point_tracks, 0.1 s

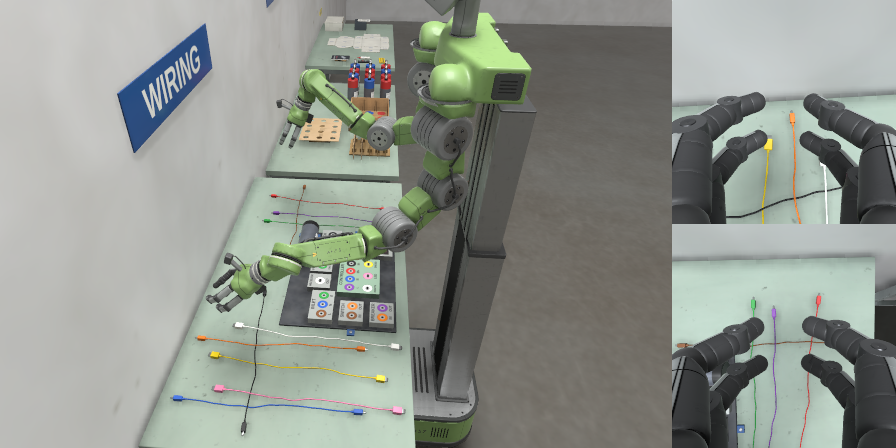R -183 -317 1789, -41 72 56, 8 -59 80, 30, tips 18 -23 147, 18 23 147, -18 23 147, -18 -23 147. L -313 190 1261, -77 42 48, 17 -58 79, 30, tips 18 23 147, 18 -23 146, -18 -22 147, -18 23 146. Base. Camera 1925, 0 -81 -59
0: (298.1, 112.4, 1.721)
1: (285.5, 142.4, 1.768)
2: (287.6, 136.4, 1.809)
3: (0.018, -0.023, 0.147)
4: (0.018, 0.023, 0.147)
5: (-0.018, 0.023, 0.147)
6: (-0.018, -0.023, 0.147)
10: (248.6, 277.9, 1.204)
11: (221.3, 287.8, 1.281)
12: (214.3, 301.0, 1.242)
13: (0.018, 0.023, 0.147)
14: (0.018, -0.023, 0.146)
15: (-0.018, -0.022, 0.147)
16: (-0.018, 0.023, 0.146)
base: (0.000, 0.000, 0.000)

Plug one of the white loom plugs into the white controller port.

0: (297.9, 112.5, 1.721)
1: (285.4, 142.4, 1.769)
2: (287.5, 136.5, 1.809)
10: (256.6, 292.0, 1.253)
11: (226.3, 296.3, 1.325)
12: (219.5, 309.2, 1.286)
15: (-0.018, -0.023, 0.146)
